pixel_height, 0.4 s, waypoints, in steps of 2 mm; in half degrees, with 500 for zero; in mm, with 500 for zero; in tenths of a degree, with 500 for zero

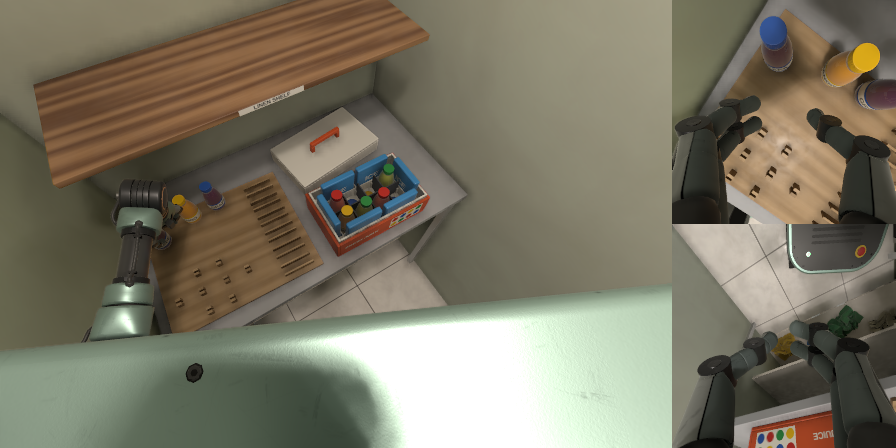R 223 832 92, -2 99 15, -99 0 -10, 12, tips 0 -15 146, 12 14 147, -12 14 147. L -464 711 334, -34 93 13, 46 4 89, 46, tips 0 32 146, 12 -31 146, -12 -30 146. Base. Camera 1668, 0 90 44, 100 0 0

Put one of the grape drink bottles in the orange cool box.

R417328418500500500501t500500500i500500500m500500500 L146230463505506508501t500500500i500500500m500499500 B500500500
